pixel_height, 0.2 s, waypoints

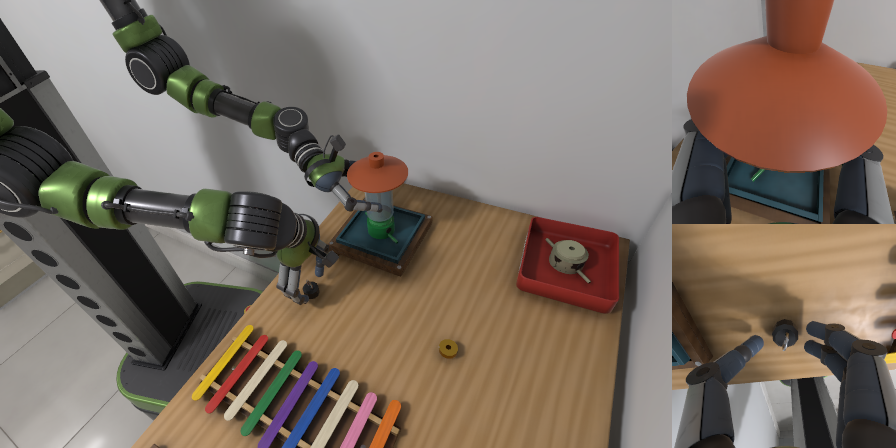R -125 574 454, 0 100 0, -55 0 -83, 46, tips 0 -32 145, 12 32 146, -12 30 146. L 25 486 590, 87 40 -30, -33 2 -94, 48, tips 0 33 145, 12 -31 146, -12 -33 146. Base. Camera 606, -9 68 73, 99 13 0

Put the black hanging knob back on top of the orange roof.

R309284022500502500504t500498501i500500500m500503500 L379200104500500500486t500487498i500509498m500512498 B499501500
